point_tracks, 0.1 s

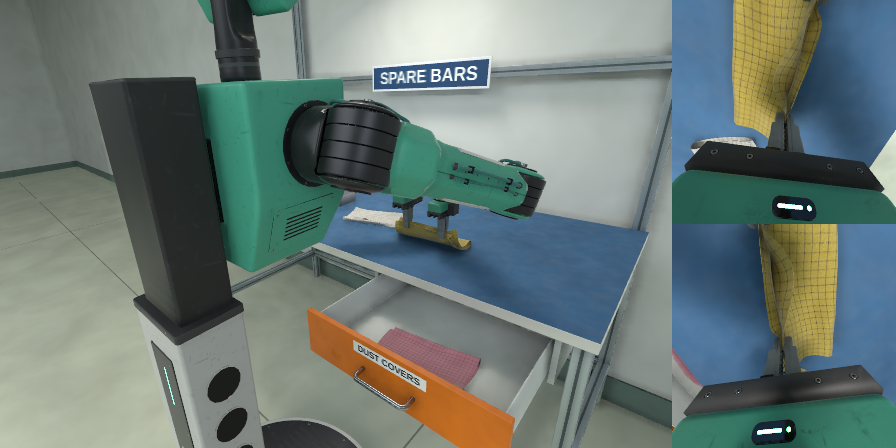R 347 33 1195, 8 92 39, 73 -32 61, 4. L 253 0 1295, 7 92 38, -72 31 -62, 3. Base. Camera 1332, -5 -93 -36
0: (442.9, 198.1, 1.148)
1: (439.6, 234.2, 1.187)
2: (443.7, 231.8, 1.202)
10: (406.7, 190.4, 1.249)
11: (404.8, 223.9, 1.288)
12: (408.7, 221.9, 1.302)
base: (0.000, 0.000, 0.000)

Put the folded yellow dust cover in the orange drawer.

0: (444.4, 194.8, 1.126)
1: (440.3, 231.9, 1.164)
2: (444.8, 229.3, 1.180)
10: (407.0, 187.3, 1.227)
11: (405.1, 221.6, 1.265)
12: (408.8, 219.7, 1.278)
